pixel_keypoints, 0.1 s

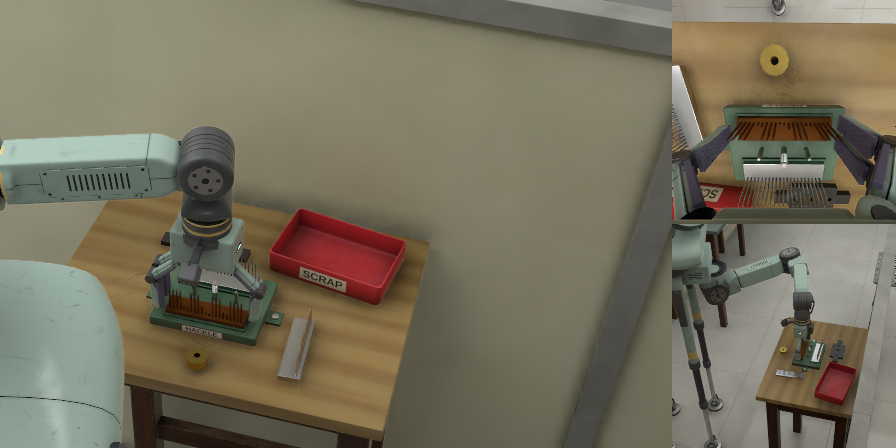R -174 113 1450, -7 76 65, -97 -20 12, 119. Base. Camera 1065, 7 -76 -65

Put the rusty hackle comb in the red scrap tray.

R371528502418641502326611502 B500500500
